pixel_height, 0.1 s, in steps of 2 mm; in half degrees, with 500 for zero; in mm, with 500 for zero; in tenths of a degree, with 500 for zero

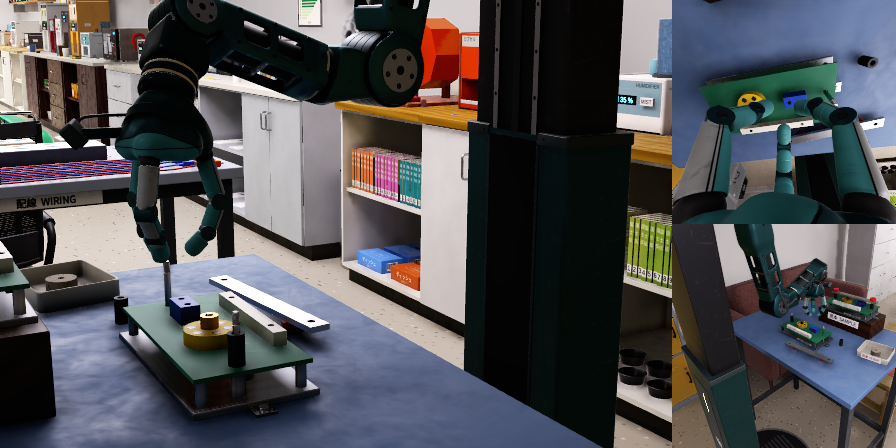R -178 232 967, 0 100 -1, 23 1 97, 30, tips 0 -23 152, 20 11 153, -20 12 153. Base. Camera 1202, 0 21 98, 100 1 0

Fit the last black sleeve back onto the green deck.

R149236484501500500499t500501500i500500500m499500500 B500500500
